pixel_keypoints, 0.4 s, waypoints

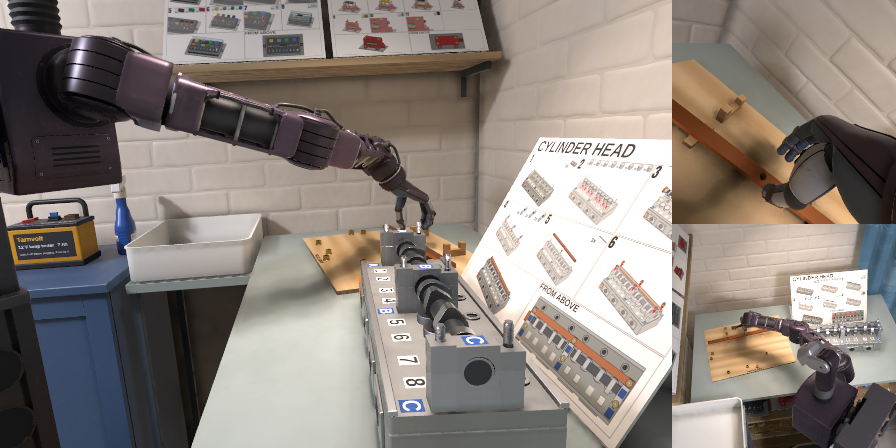R 183 2 1044, 5 97 26, 98 -10 20, 36, tips 13 15 104, 18 64 105, 4 63 105, -10 64 102, -23 66 91. Base. Camera 294, -5 -98 -21

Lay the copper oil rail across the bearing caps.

R575451509563526508588521509t500500500i499500500m500500500r500500500l500500501
